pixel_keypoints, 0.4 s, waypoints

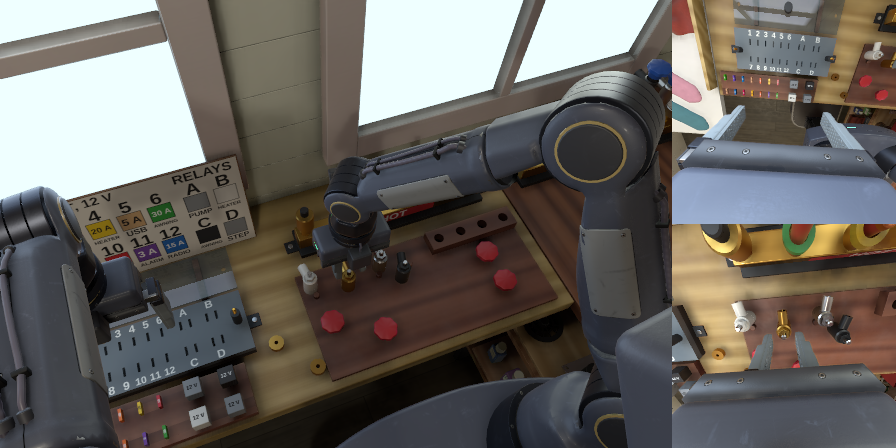R 23 73 908, -1 53 85, 94 -29 19, 32. L -257 129 632, -1 53 85, 94 -29 19, 110. Base. Camera 884, 1 -53 -85

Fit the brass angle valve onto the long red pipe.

R515517519 L240597500336635500224690500 B500500500
